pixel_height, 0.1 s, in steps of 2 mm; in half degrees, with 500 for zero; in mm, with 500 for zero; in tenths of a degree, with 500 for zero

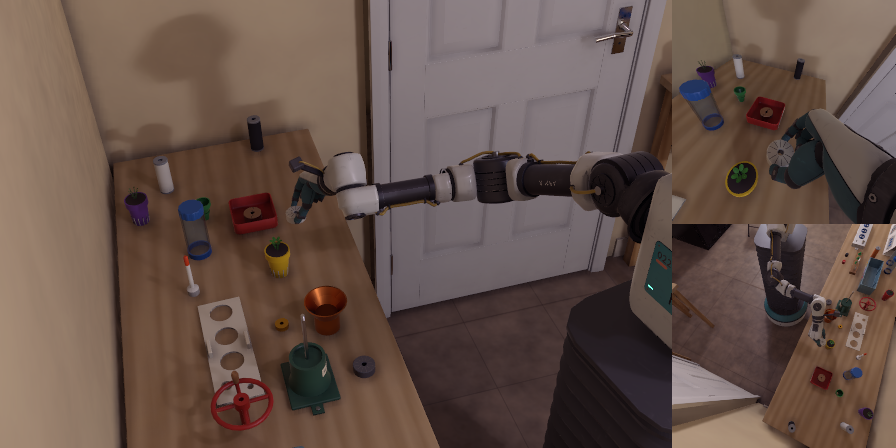R -147 1114 1380, -46 89 -8, -18 0 98, 25, tips 15 19 124, 15 73 125, 6 46 63, -10 43 56, -22 41 51. Base. Camera 2097, -3 64 77, 100 5 0

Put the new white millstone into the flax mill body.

R295209491500500500485t501515497i502485497m500500500r500500500l500500500 B505524503
